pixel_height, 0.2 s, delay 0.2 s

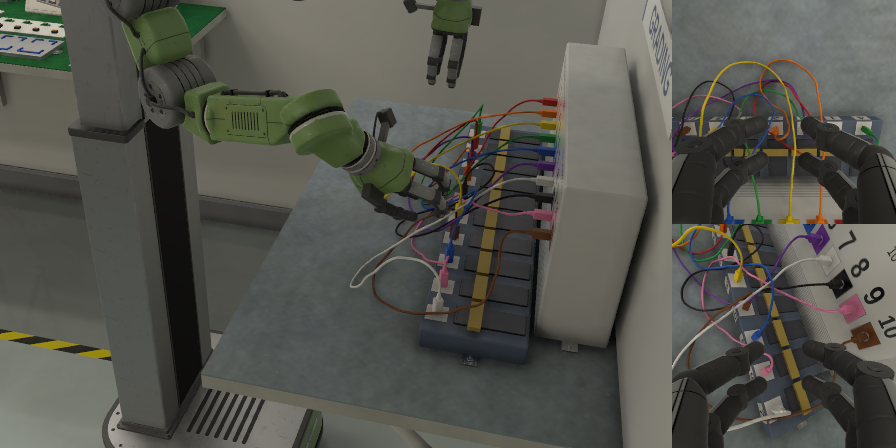R 147 625 1010, 65 68 34, 74 -46 -49, 32, tips 18 -24 146, 18 24 147, -18 24 147, -18 -24 146. L 213 576 1383, -4 100 1, 27 0 96, 28, tips 19 22 146, 18 -22 146, -18 -22 146, -18 22 146. Base. Camera 816, 1 55 83, 100 -2 0

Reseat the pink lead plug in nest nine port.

R423190212462493529499i500500500m500500500r500500500 Lt500500500i500501500m500500500r500499500 B500500500
